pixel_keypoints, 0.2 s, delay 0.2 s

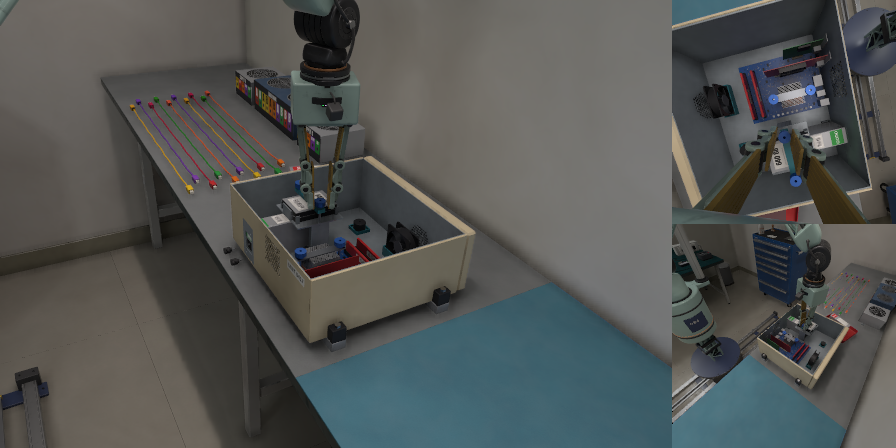R -30 -58 1145, -4 85 52, -99 3 -13, 28. Base. Camera 1512, 5 -85 -52

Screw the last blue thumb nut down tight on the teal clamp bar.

R486373500493451510475462490 B500500500
